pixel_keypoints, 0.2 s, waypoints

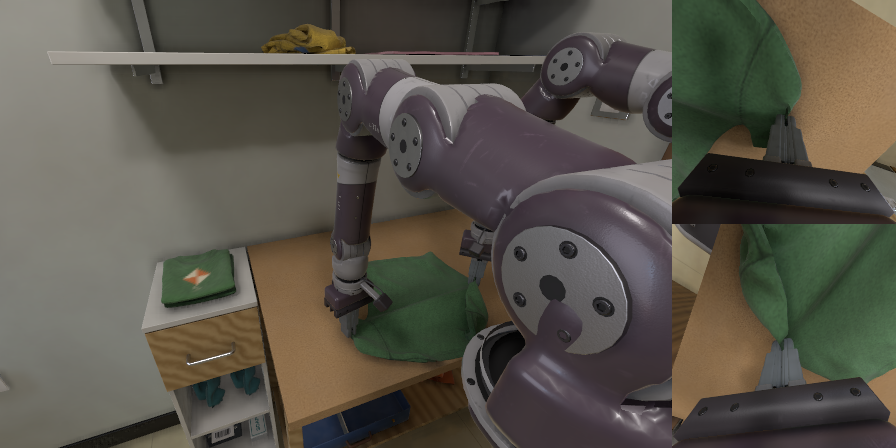R 350 139 782, 0 89 45, -91 -19 37, 4. L 28 233 692, 0 89 46, -84 25 -48, 3. Base. Camera 1322, 0 -89 -46

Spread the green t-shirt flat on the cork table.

R656521489648585490641582487 L511591494507657496514653492 B500500500
